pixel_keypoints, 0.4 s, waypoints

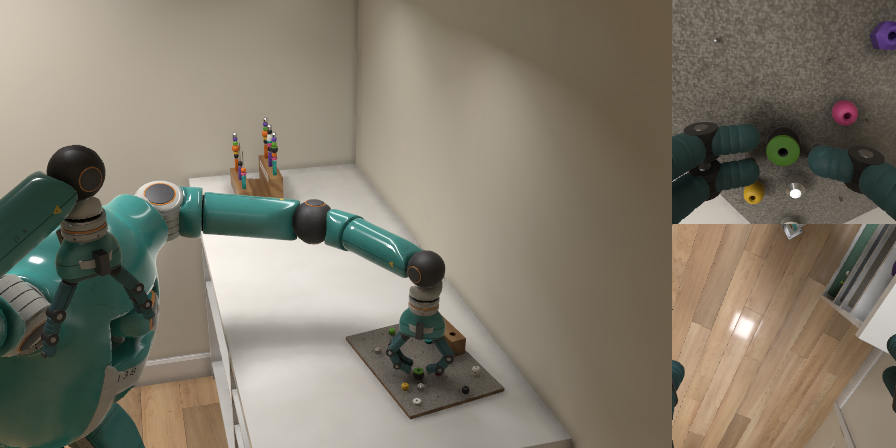R -338 145 1105, -1 90 43, 71 -30 64, 126, tips 0 -75 146, 12 74 147, -12 74 147. L 168 298 1577, -1 91 42, 97 12 -22, 27, tips 0 22 129, 12 -22 131, -12 -22 131. Base. Camera 1772, 0 -90 -43

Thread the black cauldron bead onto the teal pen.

R253539500 L585656505594733505569726506t500501500i500500500m500500500 B500500500
